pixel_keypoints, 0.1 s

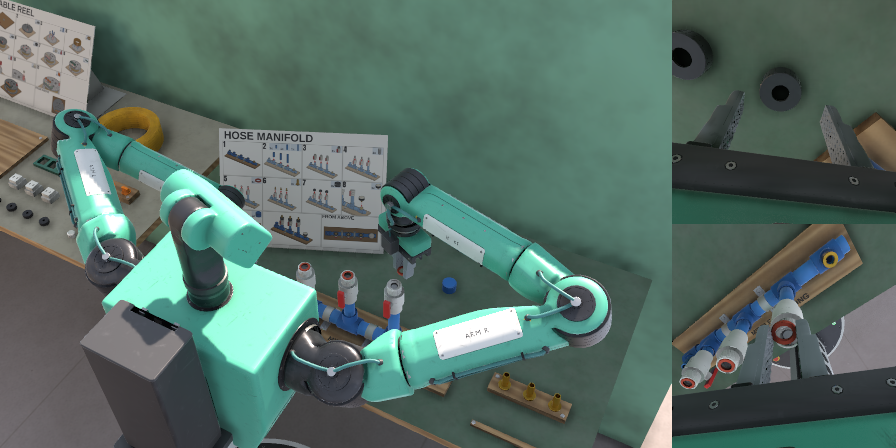R 136 87 1549, 4 70 72, 55 58 -60, 22. L -240 104 1865, 4 70 71, 100 -3 -2, 72. Base. Camera 1443, -5 -70 -71

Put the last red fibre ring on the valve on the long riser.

R562509500559565496564574505 L394512500 B500500500
